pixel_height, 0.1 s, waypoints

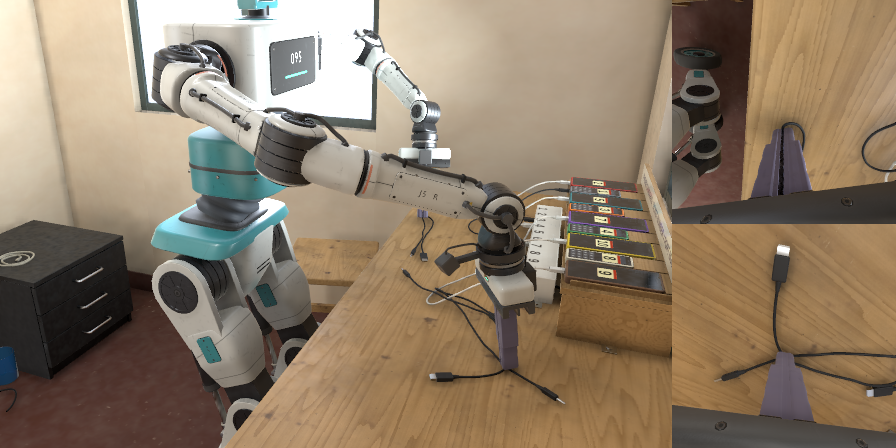R 272 538 771, 17 98 1, -7 0 100, 0. L 224 535 1410, -2 94 -34, 100 0 -6, 2. Base. Camera 557, 0 37 93, 100 0 0

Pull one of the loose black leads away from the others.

R508359017500501500530 L422212022500500500528 B500500500
